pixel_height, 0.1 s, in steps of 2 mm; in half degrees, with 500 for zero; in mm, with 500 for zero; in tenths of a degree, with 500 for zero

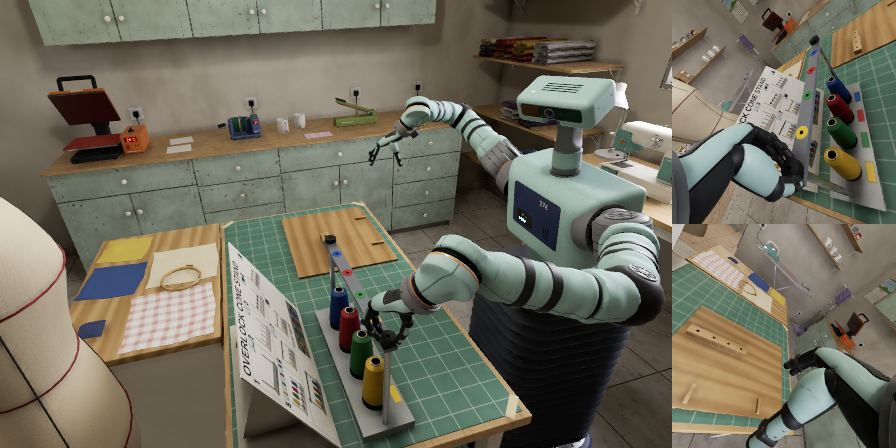R 151 466 1267, 0 100 1, -97 0 24, 81, tips 13 -10 103, 18 89 104, 3 90 105. L 70 488 488, 1 100 0, 88 -1 -47, 21, tips 14 -23 104, 19 -57 105, 5 -56 105. Base. Camera 1607, -2 48 88, 100 4 0

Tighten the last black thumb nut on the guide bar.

R385162571500500500500 L387334559500528501485t500498500i500501500m500501500 B500500500
